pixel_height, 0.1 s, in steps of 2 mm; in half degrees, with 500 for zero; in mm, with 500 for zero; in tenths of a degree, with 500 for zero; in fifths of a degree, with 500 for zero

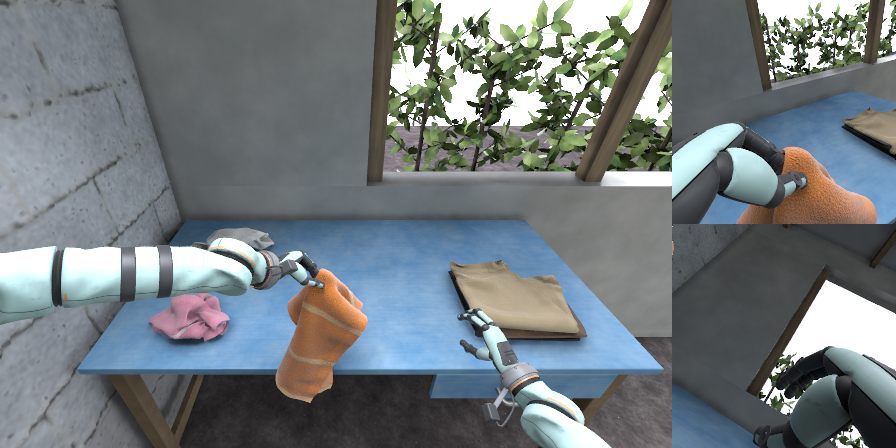R 271 558 451, -38 52 77, 0 -83 56, 40, tips 12 13 104, 18 66 105, 4 66 105. L -37 442 469, 62 79 1, -6 6 -100, 0, tips 21 -36 103, 17 -49 106, 7 -44 104. Base. Head 0 32. Camera 1534, 0 54 84, 100 0 0

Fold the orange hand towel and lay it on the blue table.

R463330488500500500499t500500500i500500500m500500500 L315268558513501507500t499465475i498531482m497511493 B500500500 E501500
